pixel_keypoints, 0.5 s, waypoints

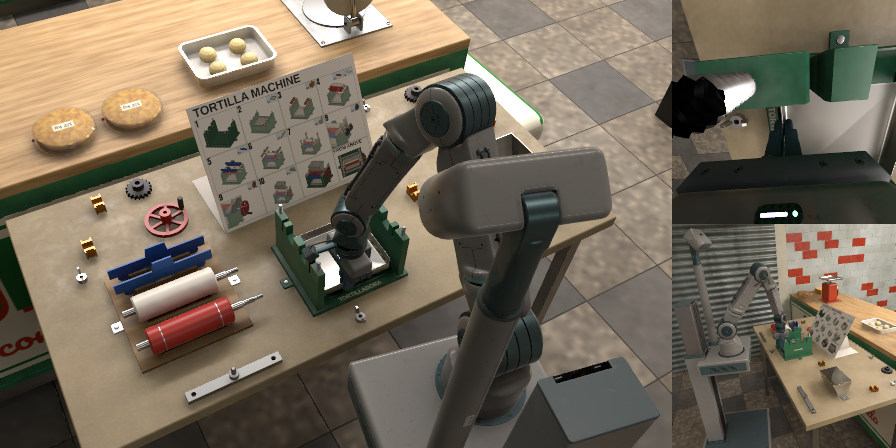R 22 126 1527, -4 65 76, -49 -68 55, 2. Base. Camera 2103, 4 -64 -76

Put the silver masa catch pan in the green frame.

R512539505511595506508586504
